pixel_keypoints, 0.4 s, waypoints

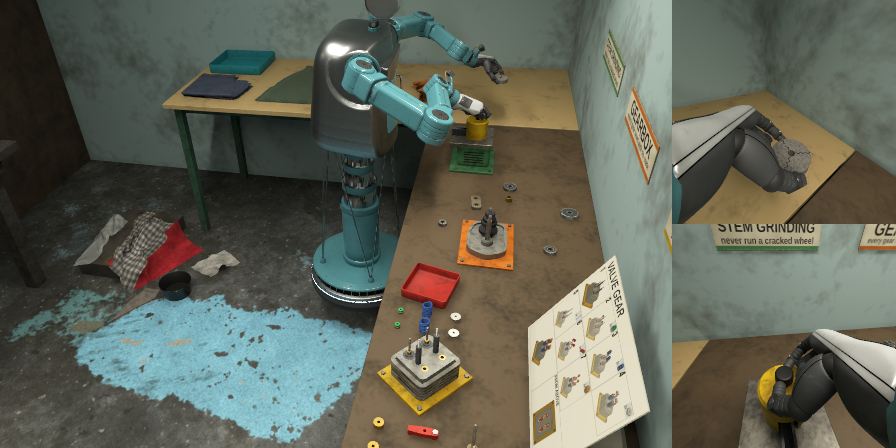R 522 -391 2068, 46 31 83, 76 34 -55, 11, tips 17 28 107, 18 64 108, 7 45 63. L 672 -599 2325, 63 77 9, -54 51 -67, 35, tips 15 -12 124, 15 -79 125, 7 -45 63. Base. Camera 1086, -5 -81 -58

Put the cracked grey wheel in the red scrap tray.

R632315500636336501646341498t500498500i500502500m500500500 L643241477657280475662275470t501481497i503519497m500500500
